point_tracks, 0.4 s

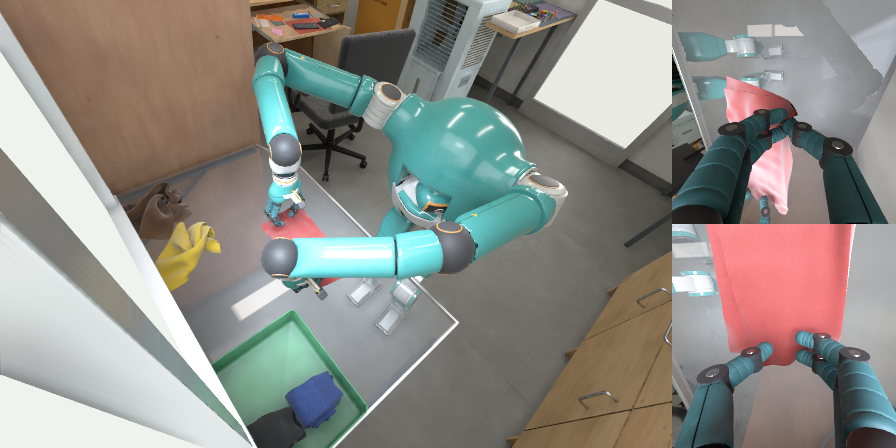R -142 -21 901, -12 61 78, -76 45 -47, 24, tips 0 -21 145, 12 20 147, -12 20 146. L -58 136 795, 17 32 93, -74 67 -9, 0, tips 0 6 146, 12 -5 147, -12 -3 147. Base. Camera 1574, 12 -61 -78
0: (284.3, 185.5, 0.807)
1: (291.0, 212.1, 0.911)
2: (277.9, 219.1, 0.891)
3: (0.000, -0.021, 0.145)
4: (0.012, 0.020, 0.147)
5: (-0.012, 0.020, 0.146)
10: (297.8, 268.8, 0.684)
11: (308.5, 280.6, 0.794)
12: (314.5, 275.1, 0.796)
13: (0.000, 0.006, 0.146)
14: (0.012, -0.005, 0.147)
15: (-0.012, -0.003, 0.147)
base: (0.000, 0.000, 0.000)

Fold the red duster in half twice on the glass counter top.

0: (284.2, 188.4, 0.815)
1: (291.0, 214.4, 0.919)
2: (278.0, 221.4, 0.898)
4: (0.012, 0.021, 0.146)
5: (-0.012, 0.021, 0.146)
10: (297.7, 268.9, 0.684)
11: (308.3, 280.7, 0.794)
12: (314.5, 275.1, 0.796)
13: (0.000, -0.018, 0.131)
14: (0.012, 0.014, 0.137)
15: (-0.012, 0.017, 0.137)
